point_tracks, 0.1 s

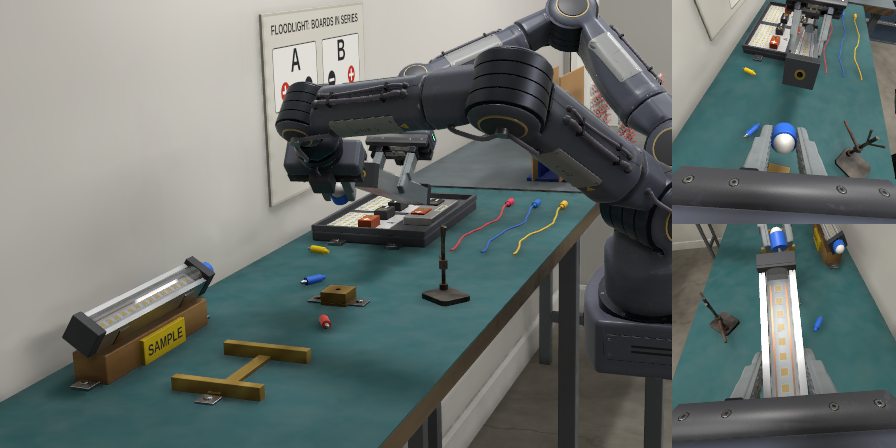R 88 -68 1900, -27 80 -54, -92 -5 38, 42. L 5 -49 1711, 21 45 87, 97 2 -25, 26. Base. Camera 1409, -4 -97 -23
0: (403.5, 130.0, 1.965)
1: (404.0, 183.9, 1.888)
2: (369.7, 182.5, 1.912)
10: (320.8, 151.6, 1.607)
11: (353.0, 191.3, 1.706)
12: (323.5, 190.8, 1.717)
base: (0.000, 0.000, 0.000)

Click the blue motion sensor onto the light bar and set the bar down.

0: (403.5, 129.6, 1.965)
1: (402.3, 183.5, 1.889)
2: (371.3, 182.2, 1.911)
10: (312.6, 154.2, 1.601)
11: (352.9, 173.7, 1.705)
12: (327.3, 173.0, 1.719)
